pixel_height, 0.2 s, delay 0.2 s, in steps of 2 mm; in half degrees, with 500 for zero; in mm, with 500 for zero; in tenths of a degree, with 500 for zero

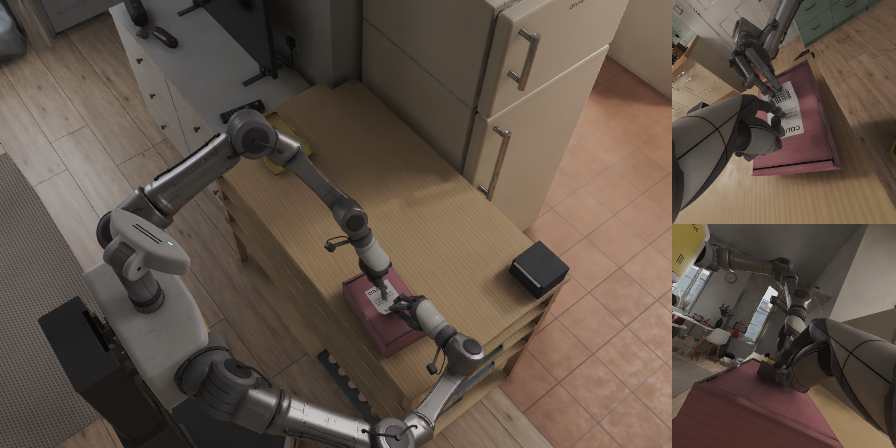R 125 1626 787, -60 62 51, -32 -77 55, 0, tips 17 44 134, 26 55 135, 6 55 135, -11 46 60. L 53 1635 888, -11 99 9, -76 -15 63, 0, tips 27 -85 102, 31 -119 131, 5 -43 71, -11 -40 63. Base. Camera 2549, -2 84 55, 100 2 0

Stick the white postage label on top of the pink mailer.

R395307462t494517493i498492496m500493496r500500500 L367278450500500500500t500500500i500501500m500500499r500500501 B500500500
